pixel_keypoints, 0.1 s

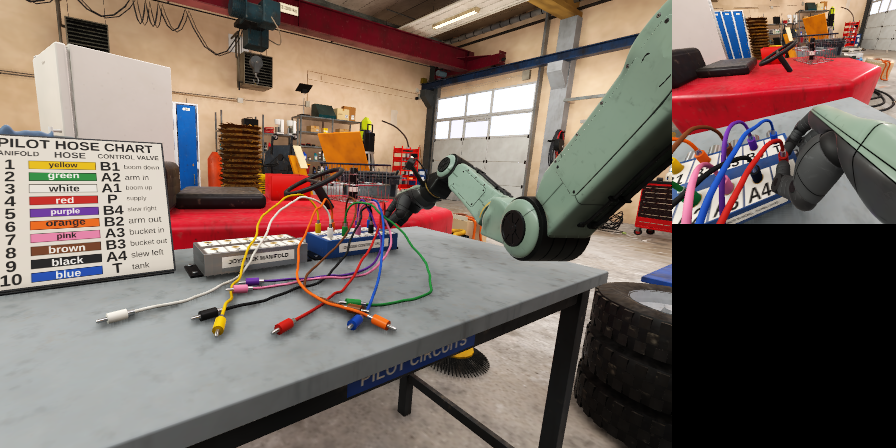R 140 4 998, -65 74 17, 4 -18 98, 3, tips 23 40 128, 25 70 131, 8 55 76, -14 52 67. Camera 1100, 4 -98 -18

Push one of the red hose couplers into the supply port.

R573458501546505505545504497t501510495i502491495m500500500r500500500
